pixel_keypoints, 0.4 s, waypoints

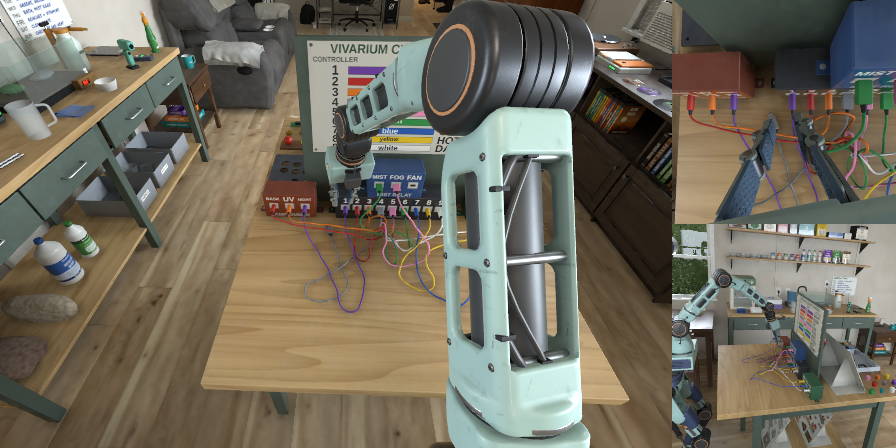R 17 -69 837, -7 42 91, 98 -15 15, 28. Base. Camera 669, 0 -72 -70

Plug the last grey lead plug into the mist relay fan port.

R496445543485481537501477537
